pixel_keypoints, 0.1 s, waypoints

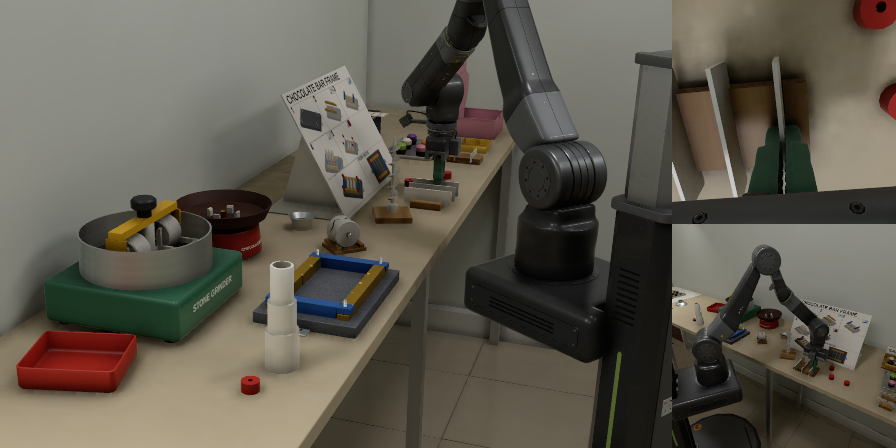R 239 -92 2155, -2 95 32, 33 -30 90, 2. Base. Camera 639, 1 -95 -32

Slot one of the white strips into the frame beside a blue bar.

R603359499599436500602433498 B500500500
